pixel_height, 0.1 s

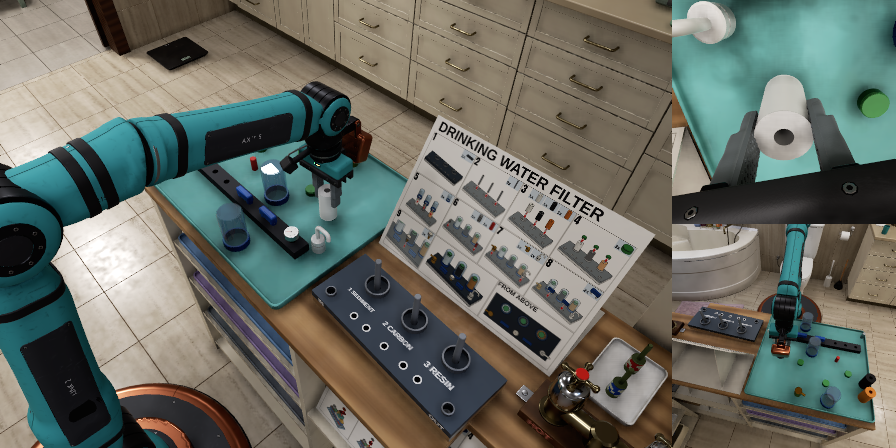R -41 764 775, 0 100 0, -73 0 68, 38. Camera 844, -2 74 67, 100 3 0

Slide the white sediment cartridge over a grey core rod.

R336196124500500500490
